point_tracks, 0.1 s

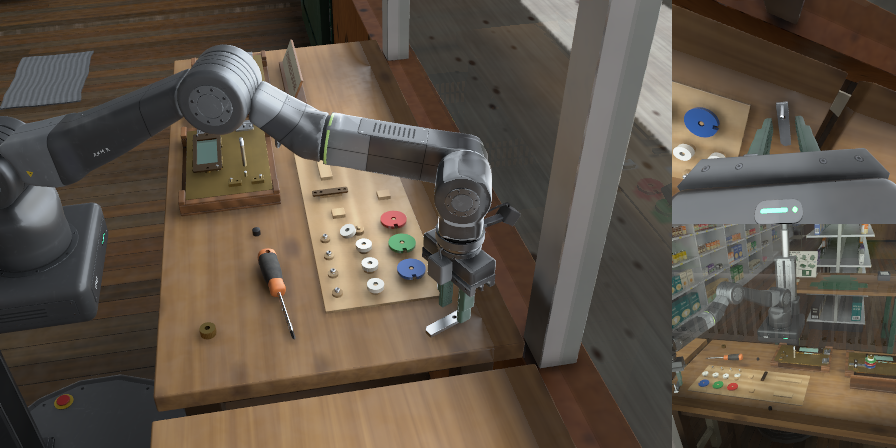R 184 127 1112, 5 79 61, 54 49 -68, 32. Base. Camera 815, -4 -79 -61
0: (458.0, 245.3, 1.039)
1: (442.8, 295.5, 1.130)
2: (464.8, 314.8, 1.095)
base: (0.000, 0.000, 0.000)

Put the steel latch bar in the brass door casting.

0: (456.9, 252.9, 1.048)
1: (441.7, 301.9, 1.139)
2: (463.5, 321.4, 1.104)
